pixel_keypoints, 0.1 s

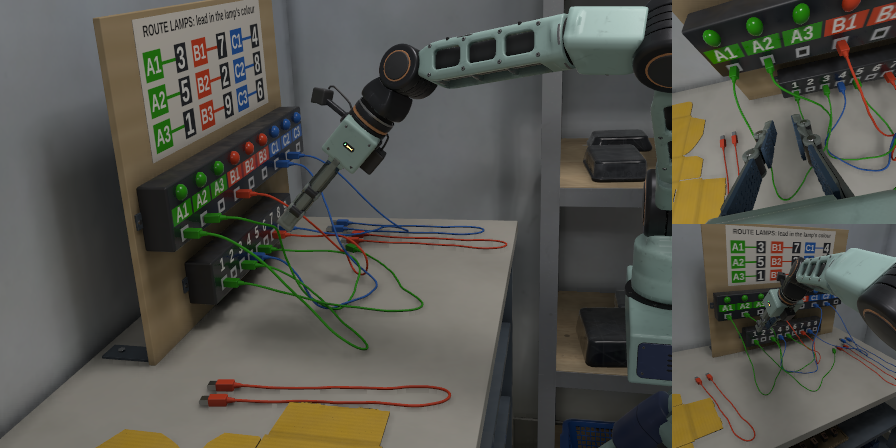R -64 -17 1214, -60 70 37, 20 -32 93, 27. Base. Camera 570, -7 -95 -32

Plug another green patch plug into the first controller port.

R506425468455520467461504468
